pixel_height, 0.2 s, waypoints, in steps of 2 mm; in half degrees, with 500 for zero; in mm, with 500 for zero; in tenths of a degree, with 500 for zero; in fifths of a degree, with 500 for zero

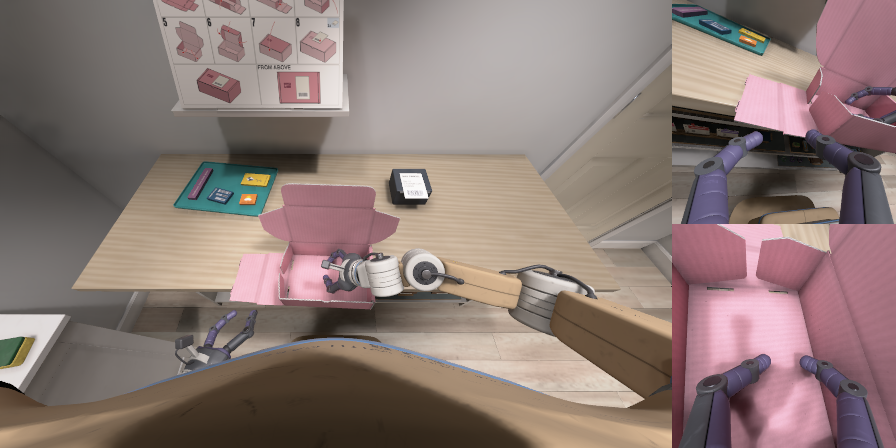R -20 608 251, -49 79 37, 25 -29 93, 33, tips 0 -23 145, 0 26 147. L -234 592 123, 26 42 87, 91 -40 -8, 49, tips 0 33 146, 0 -33 146. Base. Head 0 56. Camera 1472, 0 83 56, 100 0 0

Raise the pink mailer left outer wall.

R329269429501500499509t500490503i500500500 L241315440500500500501i500499500 B500500500
